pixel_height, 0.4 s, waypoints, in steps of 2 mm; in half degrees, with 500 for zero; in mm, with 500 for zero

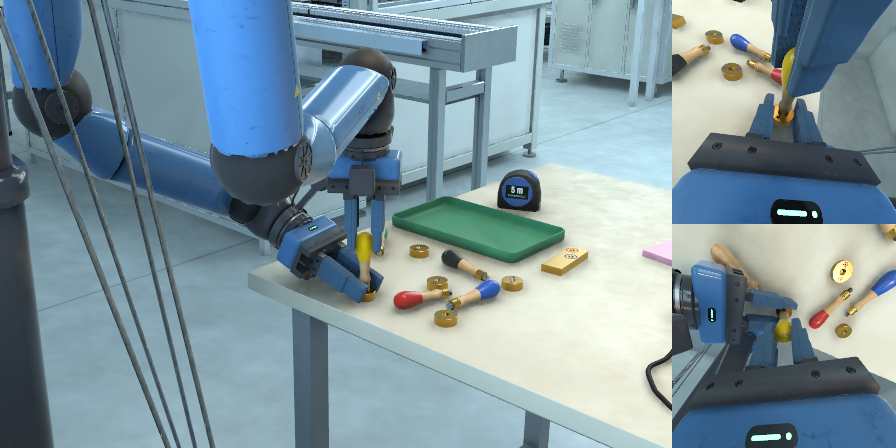R 36 467 1222, 0 100 0, 99 0 -13, 23. L 37 534 1221, 75 40 -53, -57 0 -82, 29. Camera 1352, 0 34 94, 100 1 0

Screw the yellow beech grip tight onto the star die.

R364239443500501500517 L364284410500499500516
